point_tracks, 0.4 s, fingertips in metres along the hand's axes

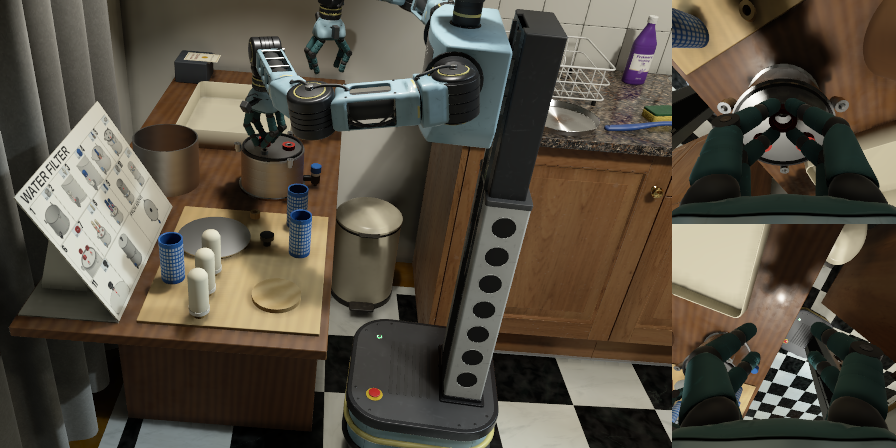R -25 -434 1847, -7 84 54, 92 -15 36, 55, tips 18 -36 131, 19 36 131, -19 36 131, -19 -36 131. L -177 -208 1649, -7 84 55, -88 -31 37, 3, tips 19 8 131, 19 -11 131, -19 -12 131, -19 10 131. Base. Camera 1681, 7 -84 -54
0: (328.9, 21.3, 1.783)
1: (313.0, 66.0, 1.833)
2: (338.5, 64.2, 1.860)
3 thumb: (0.018, -0.036, 0.131)
4 index: (0.019, 0.036, 0.131)
5 middle: (-0.019, 0.036, 0.131)
6 ring: (-0.019, -0.036, 0.131)
10: (263.6, 92.0, 1.584)
11: (259.0, 136.8, 1.653)
12: (267.0, 139.4, 1.645)
13 thumb: (0.019, 0.008, 0.131)
14 index: (0.019, -0.011, 0.131)
15 middle: (-0.019, -0.012, 0.131)
16 ring: (-0.019, 0.010, 0.131)
base: (0.000, 0.000, 0.000)

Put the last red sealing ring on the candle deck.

3 thumb: (0.018, -0.035, 0.131)
10: (264.0, 97.4, 1.592)
11: (260.0, 142.0, 1.661)
12: (266.8, 144.1, 1.654)
13 thumb: (0.018, 0.005, 0.130)
14 index: (0.020, -0.005, 0.128)
15 middle: (-0.018, -0.007, 0.130)
16 ring: (-0.018, 0.004, 0.129)
